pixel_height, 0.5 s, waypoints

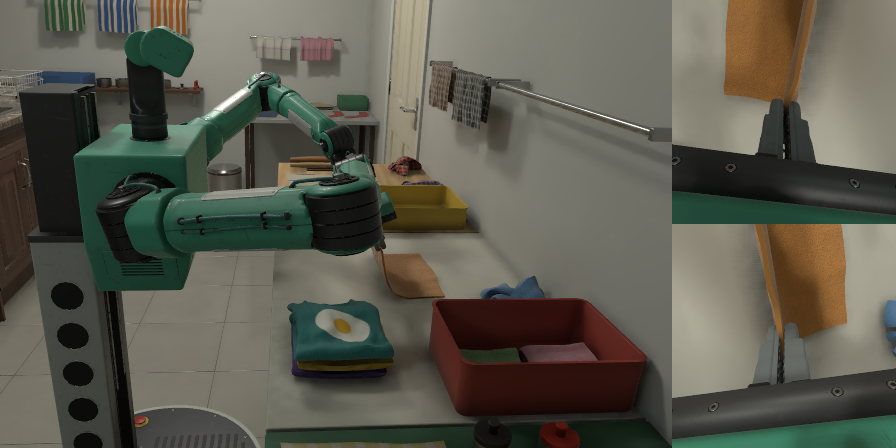R 116 482 1192, 33 87 35, 92 -38 9, 3. L 97 483 1405, 41 87 -27, -91 40 -9, 3. Base. Camera 610, 1 34 94, 100 -3 0

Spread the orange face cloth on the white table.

R351268068499500509501 L342235067499500509501 B500500500
